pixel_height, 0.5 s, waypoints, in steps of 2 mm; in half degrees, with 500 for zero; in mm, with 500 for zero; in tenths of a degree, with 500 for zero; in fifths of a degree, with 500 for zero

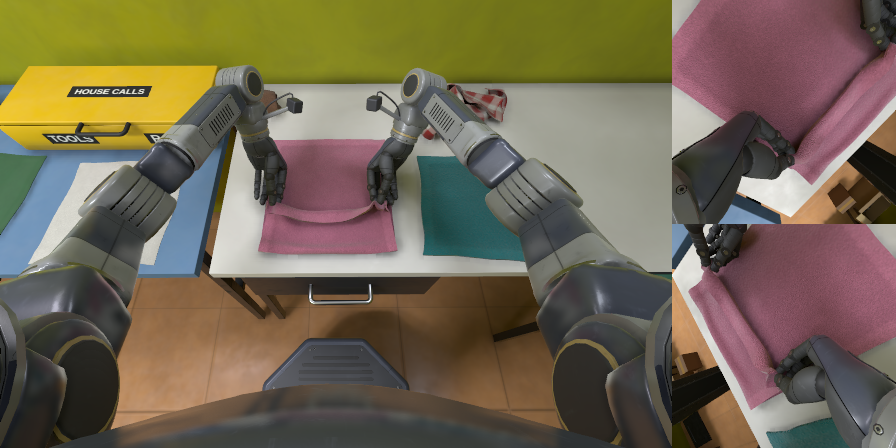R 103 579 365, 0 43 -90, -50 78 37, 0, tips 20 47 121, 21 60 127, 4 52 124, -13 49 122, -27 51 109. L -139 577 364, 0 43 -90, -26 -87 -41, 0, tips 16 -41 125, 22 -53 126, 8 -52 126, -13 -47 122, -28 -49 110. Base. Head 0 62. Camera 1400, 0 88 47, 100 0 0

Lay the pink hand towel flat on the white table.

R381198412507500500529t494475504i500507499m500517502r500518500l500518500 L273198413507500500530t499517500i499483499m496482499r500480500l500484500 B500500500 E500500
